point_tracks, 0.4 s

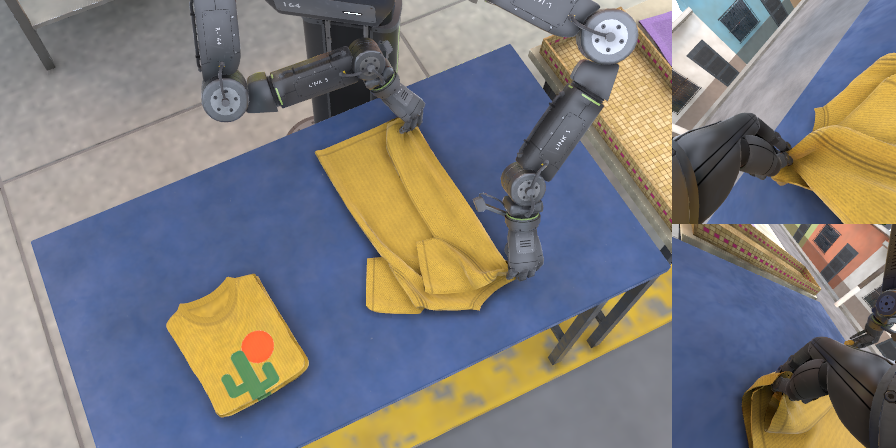R 159 -227 1712, 4 44 90, 89 40 -23, 0, tips 15 37 104, 19 48 107, 4 40 104, -11 38 102, -23 40 92. L 349 95 1548, 4 47 88, -10 -88 47, 0, tips 13 -41 103, 19 -47 107, 3 -40 106, -11 -38 102, -23 -39 92. Base. Camera 2268, -4 -44 -90
0: (410.2, 87.0, 1.604)
1: (403.3, 117.8, 1.715)
2: (411.6, 121.1, 1.710)
3: (0.015, 0.037, 0.104)
4: (0.019, 0.048, 0.107)
5: (0.004, 0.040, 0.104)
6: (-0.011, 0.038, 0.102)
7: (-0.023, 0.040, 0.092)
10: (521.1, 243.6, 1.442)
11: (509.8, 266.1, 1.553)
12: (511.8, 275.2, 1.543)
13: (0.013, -0.041, 0.103)
14: (0.019, -0.047, 0.107)
15: (0.003, -0.040, 0.106)
16: (-0.011, -0.038, 0.102)
17: (-0.023, -0.039, 0.092)
base: (0.000, 0.000, 0.000)

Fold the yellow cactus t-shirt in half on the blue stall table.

0: (417.3, 83.9, 1.610)
1: (409.3, 115.7, 1.719)
2: (417.6, 119.0, 1.715)
3: (0.020, 0.078, 0.074)
4: (0.015, 0.019, 0.091)
5: (0.004, 0.030, 0.098)
10: (535.0, 236.2, 1.449)
11: (522.4, 259.0, 1.560)
12: (525.0, 268.0, 1.551)
13: (0.019, -0.077, 0.075)
14: (0.015, -0.017, 0.091)
15: (0.005, -0.026, 0.097)
16: (-0.011, -0.039, 0.102)
